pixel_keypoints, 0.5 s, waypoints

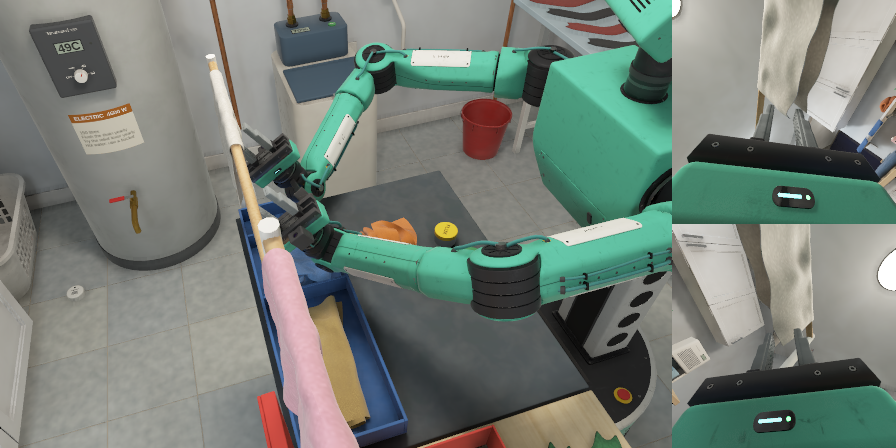R -190 -174 1063, -58 -44 -69, 77 -58 -28, 29. L -127 -39 919, -58 -43 -69, -77 58 27, 29. Base. Camera 923, -5 -70 -71

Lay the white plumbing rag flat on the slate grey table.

R435412491388371487408349490 L460506491409469486431445489 B500500500
